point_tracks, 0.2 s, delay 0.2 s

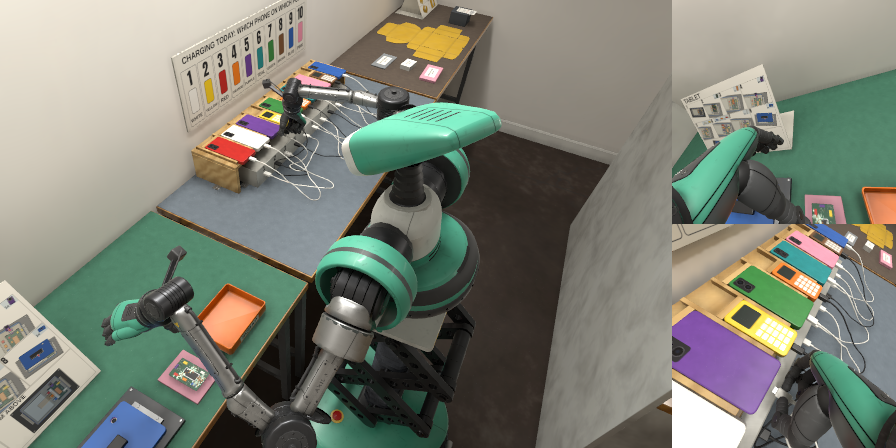R -192 -317 1547, -39 79 47, 36 -34 87, 2, tips 18 34 106, 19 57 107, 6 45 62, -11 43 55, -22 42 50. L -397 216 889, -5 56 83, 100 7 2, 96, tips 15 12 123, 21 -106 124, 4 -106 125, -13 -107 122, -28 -104 102. Base. Camera 1014, 6 -70 -72
0: (293.6, 105.6, 1.490)
1: (280.8, 136.4, 1.538)
2: (283.6, 135.4, 1.557)
3: (0.018, 0.034, 0.106)
4: (0.019, 0.057, 0.107)
5: (0.006, 0.045, 0.062)
6: (-0.011, 0.043, 0.055)
7: (-0.022, 0.042, 0.050)
10: (124.9, 303.1, 0.790)
11: (173.1, 327.9, 0.890)
12: (117.3, 324.5, 0.888)
13: (0.015, 0.012, 0.123)
14: (0.021, -0.106, 0.124)
15: (0.004, -0.106, 0.125)
16: (-0.013, -0.107, 0.122)
17: (-0.028, -0.104, 0.102)
base: (0.000, 0.000, 0.000)

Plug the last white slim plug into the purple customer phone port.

0: (293.1, 105.8, 1.492)
1: (279.6, 136.0, 1.541)
2: (282.1, 135.0, 1.559)
3: (0.020, 0.042, 0.101)
4: (0.020, 0.052, 0.105)
5: (0.007, 0.045, 0.062)
6: (-0.010, 0.043, 0.056)
7: (-0.021, 0.042, 0.050)
10: (125.0, 303.0, 0.790)
11: (173.2, 327.8, 0.890)
12: (117.4, 324.4, 0.888)
